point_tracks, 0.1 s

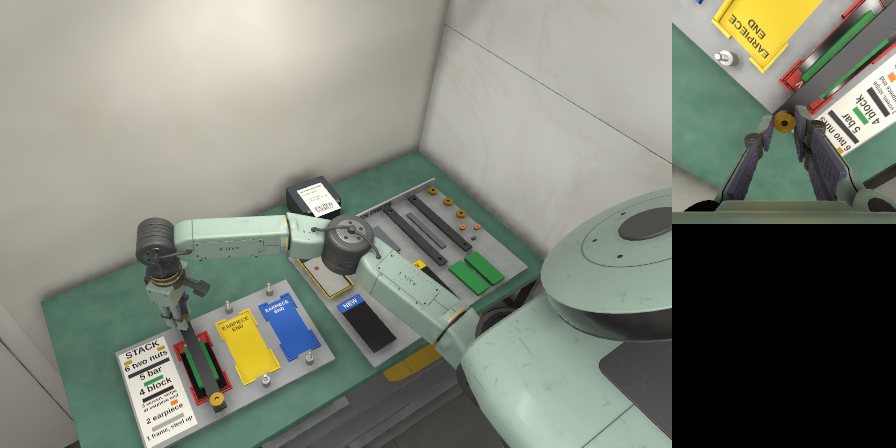R -343 201 1085, -4 68 73, -25 70 -67, 26. Base. Camera 1021, 4 -68 -73
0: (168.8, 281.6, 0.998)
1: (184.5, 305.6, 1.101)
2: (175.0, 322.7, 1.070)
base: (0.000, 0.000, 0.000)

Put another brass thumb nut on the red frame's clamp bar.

0: (169.1, 282.3, 1.001)
1: (184.6, 306.6, 1.103)
2: (175.6, 322.8, 1.074)
